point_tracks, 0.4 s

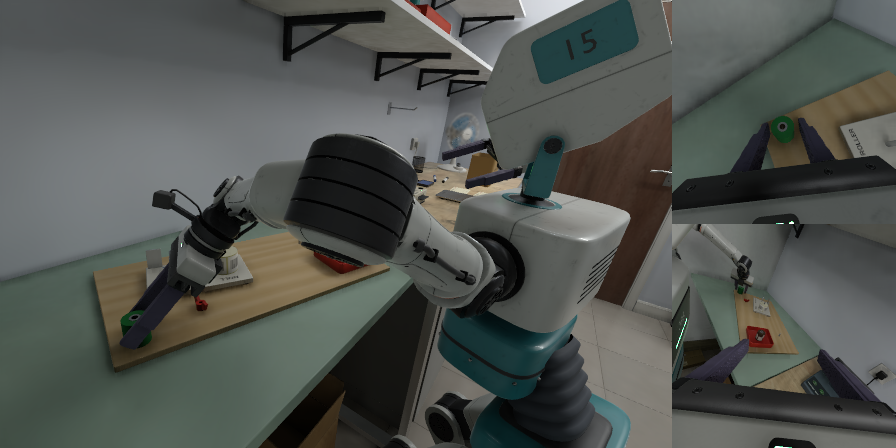R 328 -148 865, -96 27 0, -19 -66 73, 128. L -317 161 509, -65 76 3, -39 -36 85, 53. Base. Camera 402, 9 -93 -36
0: (500.0, 155.6, 0.865)
1: (470.6, 183.4, 0.811)
2: (445.0, 153.9, 0.919)
10: (182.3, 267.2, 0.505)
11: (137.6, 311.0, 0.540)
12: (131.1, 340.5, 0.478)
base: (0.000, 0.000, 0.000)

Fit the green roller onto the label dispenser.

0: (499.9, 155.6, 0.865)
1: (470.5, 183.4, 0.811)
2: (445.0, 153.9, 0.919)
10: (180.4, 269.9, 0.506)
11: (134.1, 320.8, 0.524)
12: (131.0, 334.3, 0.495)
